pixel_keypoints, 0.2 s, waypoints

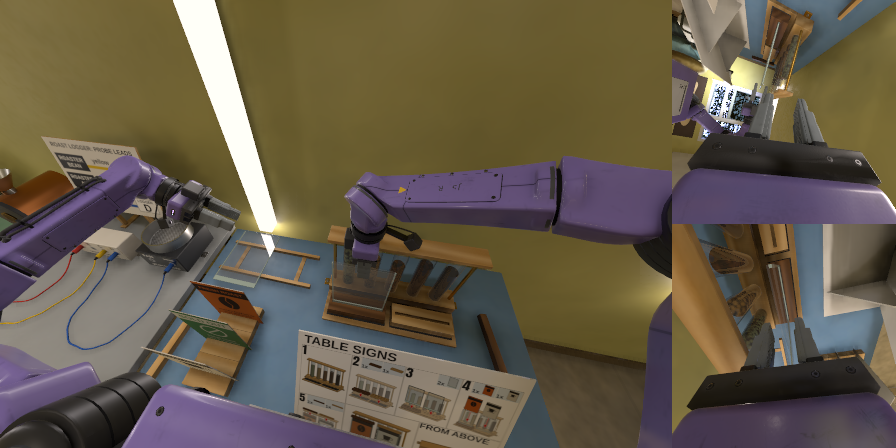R 68 102 536, 3 69 72, -20 71 -67, 30. L -258 -11 553, 84 42 33, 4 -65 76, 30. Base. Camera 1474, 0 -68 -73

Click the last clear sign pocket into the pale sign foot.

R532508484529545487527572486 L346457509400483507392503508 B500500500
